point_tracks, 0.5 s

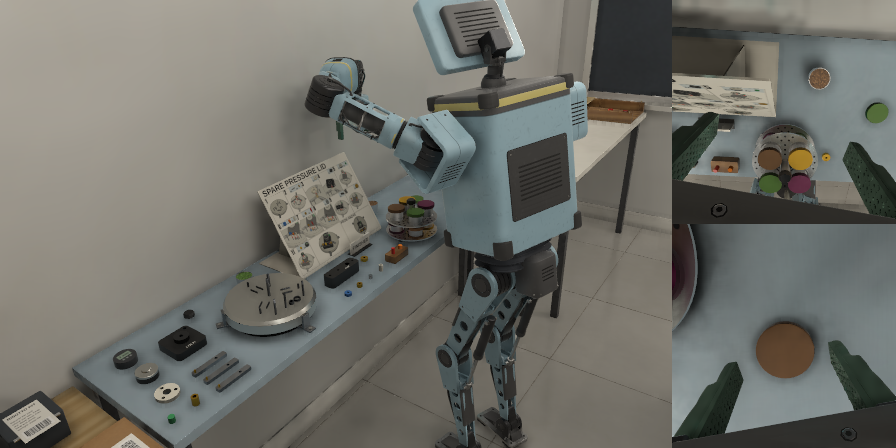R 562 -268 2444, 1 93 38, -64 -29 72, 76. L 62 -318 1955, 7 90 43, 75 -33 57, 110. Base. Camera 895, -7 -90 -43
0: (467.4, 133.5, 2.399)
1: (474.2, 163.3, 2.410)
2: (456.4, 158.6, 2.479)
10: (351.0, 96.3, 1.904)
11: (366.5, 126.6, 1.992)
12: (338.8, 135.4, 1.918)
base: (0.000, 0.000, 0.000)

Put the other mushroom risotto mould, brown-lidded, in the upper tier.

0: (467.1, 140.8, 2.413)
1: (474.0, 170.4, 2.424)
2: (456.3, 165.6, 2.493)
10: (351.0, 96.3, 1.904)
11: (366.5, 126.7, 1.992)
12: (338.8, 135.5, 1.918)
